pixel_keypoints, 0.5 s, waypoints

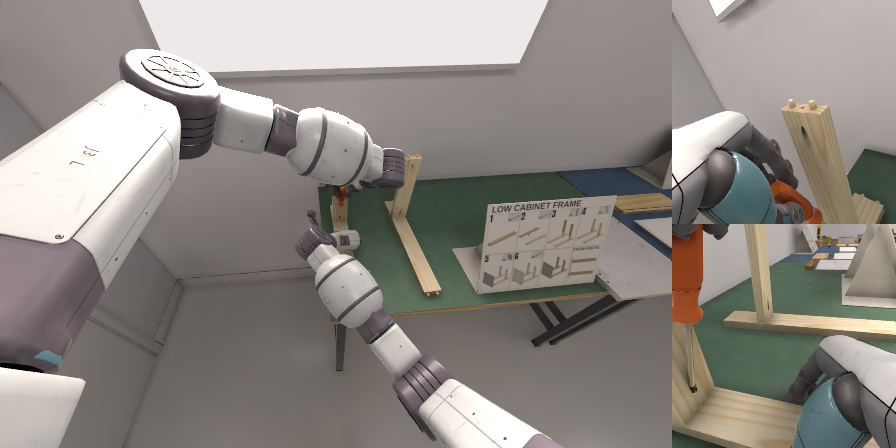R 29 70 931, -7 20 98, 99 -8 9, 34, tips 21 20 153, 21 94 154, 9 56 79. L 23 -104 820, -7 44 89, 88 46 -16, 9, tips 28 -43 152, 35 -78 155, 8 -68 152. Base. Head 2 46. Camera 1538, 0 -70 -72

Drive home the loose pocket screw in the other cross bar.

R510519501502526501511525500t501529494i505471494m500500500 L509422504505458504504451507t493476491i496517494m500506497 B500500500
